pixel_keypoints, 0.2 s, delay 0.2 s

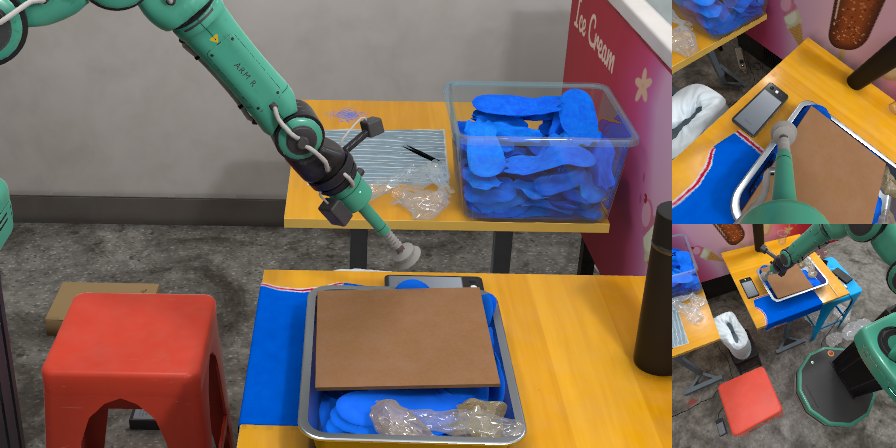R 104 49 1558, 57 63 52, 60 10 -79, 40. Camera 1509, 1 -89 -45

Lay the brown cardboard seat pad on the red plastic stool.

R520519451558600449582613444
